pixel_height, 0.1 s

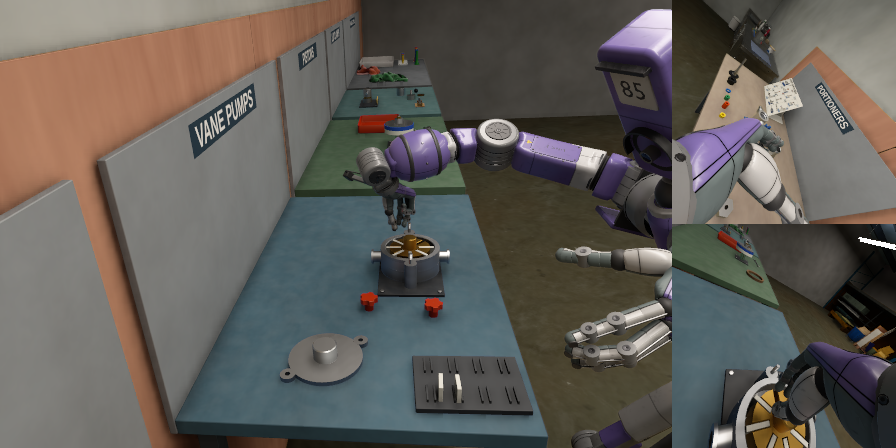R 129 565 1214, 4 100 2, 67 -4 74, 14, tips 15 32 125, 24 61 125, 6 61 126, -10 42 60. L 226 300 443, -92 22 32, 25 -29 92, 96, tips 15 12 123, 21 -106 124, 4 -106 125, -13 -107 122. Base. Camera 698, -3 42 91, 100 6 0

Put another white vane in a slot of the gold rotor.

R399225141499480500501t500500500i500501500m500500500r500499504 L572295397 B500500500
